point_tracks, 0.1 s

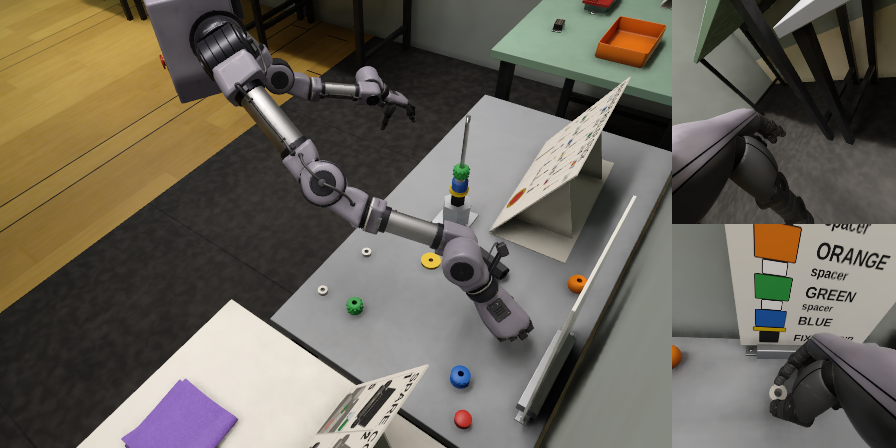R 390 215 1070, 43 42 80, 47 66 -59, 10, tips 13 26 125, 21 58 126, 5 44 71, -11 40 63, -27 38 57. L 225 -369 1817, 8 68 73, -93 32 -19, 96, tips 15 12 123, 26 -105 124, 5 -106 125, -16 -106 122, -40 -102 103. Base. Camera 1705, -8 -68 -73
0: (509.0, 307.4, 0.974)
1: (512.5, 318.1, 1.079)
2: (522.0, 328.9, 1.062)
3: (0.013, 0.026, 0.125)
4: (0.021, 0.058, 0.126)
5: (0.005, 0.044, 0.071)
6: (-0.011, 0.040, 0.063)
7: (-0.027, 0.038, 0.057)
10: (397.0, 92.7, 1.730)
11: (382.3, 126.0, 1.806)
12: (411.1, 116.9, 1.828)
13: (0.015, 0.012, 0.123)
14: (0.026, -0.105, 0.124)
15: (0.005, -0.106, 0.125)
16: (-0.016, -0.106, 0.122)
17: (-0.040, -0.102, 0.103)
base: (0.000, 0.000, 0.000)

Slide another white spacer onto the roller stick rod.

0: (512.4, 289.8, 0.956)
1: (515.1, 302.6, 1.061)
2: (522.3, 309.3, 1.050)
3: (0.016, 0.037, 0.122)
4: (0.020, 0.047, 0.122)
5: (0.005, 0.044, 0.069)
6: (-0.011, 0.040, 0.061)
7: (-0.027, 0.038, 0.055)
10: (397.0, 92.9, 1.729)
11: (382.3, 126.2, 1.805)
12: (411.1, 117.1, 1.828)
